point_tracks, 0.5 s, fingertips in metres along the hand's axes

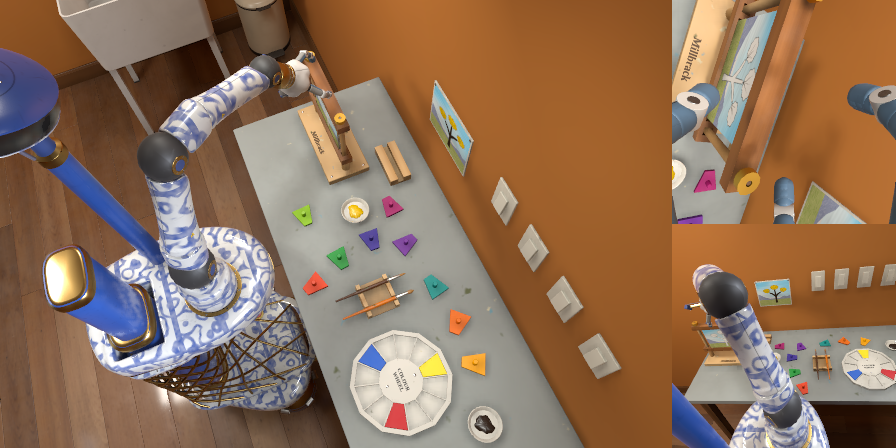R -68 -385 1434, 37 -16 91, 82 -40 -41, 102, tips 0 -60 147, 51 29 147, -51 30 147. Base. Camera 2285, -8 -43 -90
0: (289.8, 76.9, 1.325)
1: (292.0, 92.3, 1.459)
2: (328.3, 69.6, 1.409)
3 thumb: (0.000, -0.060, 0.147)
4 index: (0.051, 0.029, 0.147)
5 middle: (-0.051, 0.030, 0.147)
base: (0.000, 0.000, 0.000)

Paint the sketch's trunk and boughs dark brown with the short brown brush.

0: (286.3, 80.8, 1.335)
1: (290.6, 98.4, 1.469)
2: (323.7, 70.7, 1.419)
3 thumb: (0.000, -0.059, 0.147)
5 middle: (-0.052, 0.030, 0.147)
